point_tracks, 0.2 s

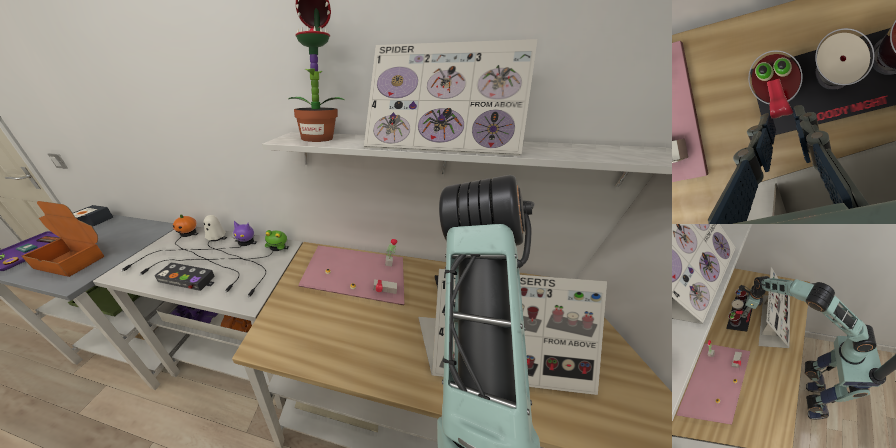R 451 178 799, 7 61 79, 98 10 -16, 26. Base. Head 5 31. Camera 697, 0 -86 -52
0: (477.4, 256.6, 0.705)
1: (455.9, 272.4, 0.803)
2: (469.8, 274.2, 0.796)
base: (0.000, 0.000, 0.000)
head: (0.086, 0.543)

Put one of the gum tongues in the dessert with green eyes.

0: (474.7, 259.4, 0.719)
1: (455.0, 274.7, 0.817)
2: (466.5, 276.2, 0.810)
head: (0.085, 0.541)
